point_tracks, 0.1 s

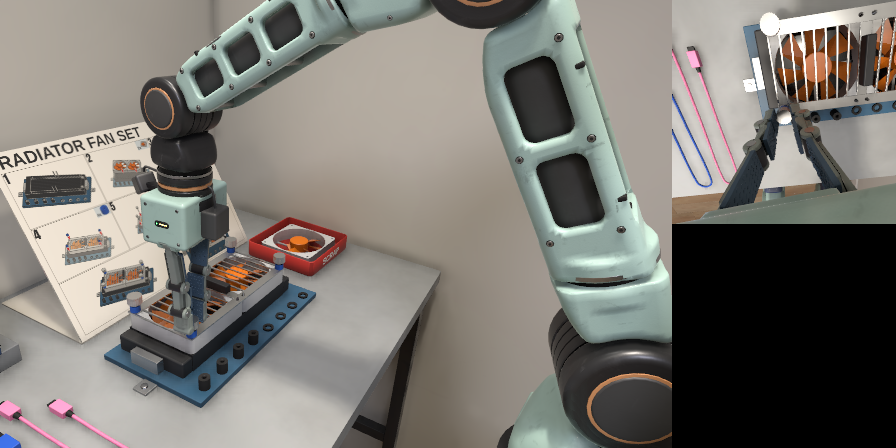R -198 121 657, -9 90 42, 33 -37 87, 19. Base. Camera 505, 9 -90 -42
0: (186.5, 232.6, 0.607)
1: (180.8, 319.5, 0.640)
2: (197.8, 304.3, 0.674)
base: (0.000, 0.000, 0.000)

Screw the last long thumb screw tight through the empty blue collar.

0: (186.5, 232.5, 0.607)
1: (182.9, 317.8, 0.643)
2: (195.9, 305.7, 0.670)
